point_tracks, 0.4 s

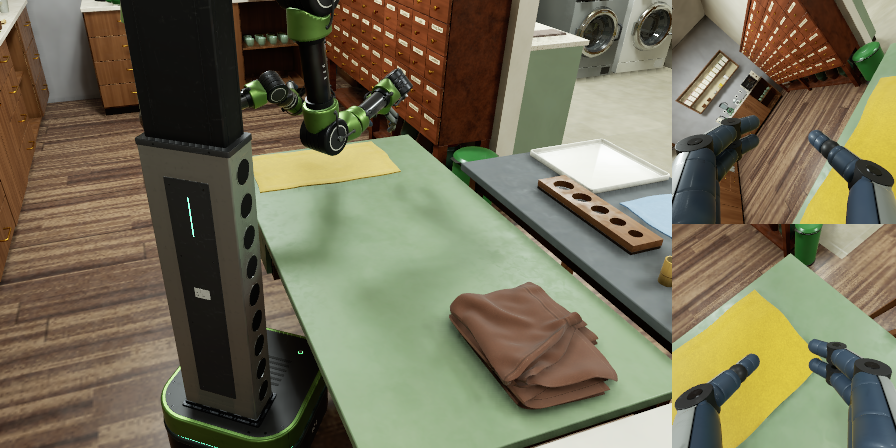R 150 -337 1937, 15 43 89, 95 18 -25, 53, tips 0 -36 146, 12 35 147, -12 35 147. L -125 -427 1930, 10 -33 94, 58 78 21, 53, tips 0 36 145, 12 -35 146, -12 -35 147. Base. Camera 1687, 0 -85 -52
0: (376.1, 101.7, 1.830)
1: (368.7, 122.2, 1.946)
2: (389.6, 125.1, 1.928)
3: (0.000, -0.036, 0.146)
4: (0.012, 0.035, 0.147)
5: (-0.012, 0.035, 0.147)
10: (292.0, 101.4, 1.817)
11: (304.5, 105.8, 1.938)
12: (291.6, 87.7, 1.922)
13: (0.000, 0.036, 0.145)
14: (0.012, -0.035, 0.146)
15: (-0.012, -0.035, 0.147)
base: (0.000, 0.000, 0.000)

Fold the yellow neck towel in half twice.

0: (376.6, 102.0, 1.844)
1: (370.0, 123.9, 1.958)
2: (390.4, 127.9, 1.935)
3: (0.000, -0.035, 0.146)
5: (-0.012, 0.035, 0.146)
10: (290.0, 101.8, 1.827)
11: (304.8, 104.4, 1.944)
12: (297.4, 83.4, 1.920)
